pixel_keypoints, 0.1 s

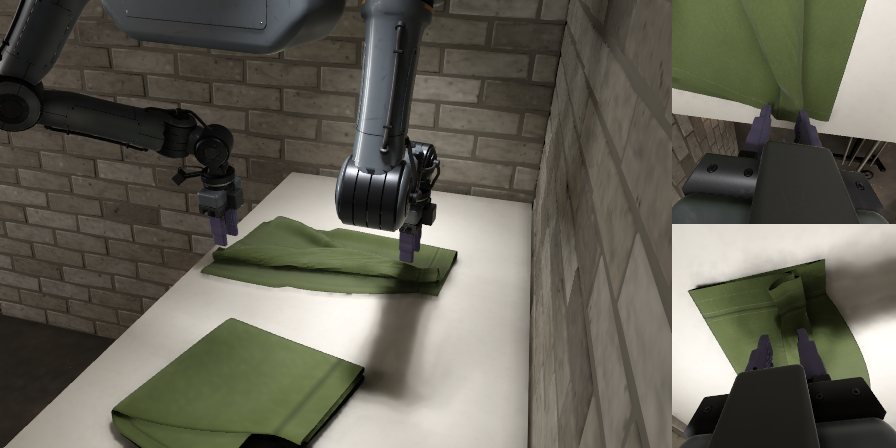R 154 55 1282, 2 85 52, -40 48 -78, 34. L -237 23 1322, 2 85 52, -40 49 -78, 33. Base. Camera 658, 3 -90 -43

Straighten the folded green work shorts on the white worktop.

R572460518572528512564546511 L388440515385523508398507509
